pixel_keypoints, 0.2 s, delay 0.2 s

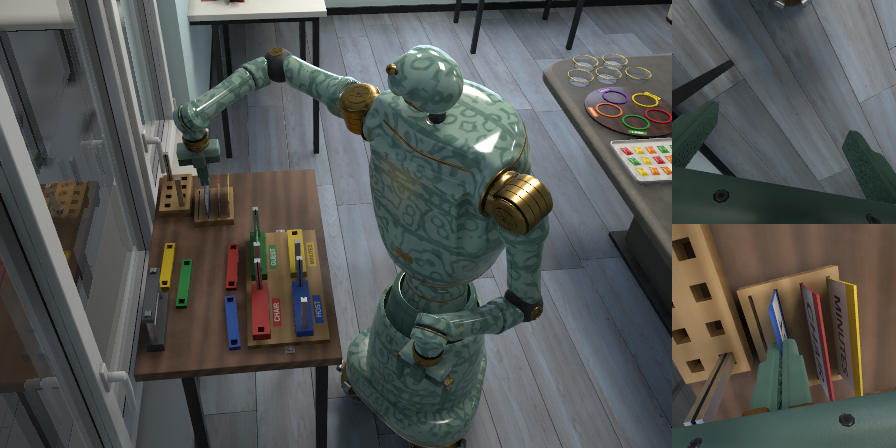R -366 -121 1862, 4 74 67, 99 -11 7, 1. L 203 388 1586, -2 75 66, 78 42 -46, 110. Base. Camera 2029, 2 -74 -67

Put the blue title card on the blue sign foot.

R361352461367408463372407463 L589695500
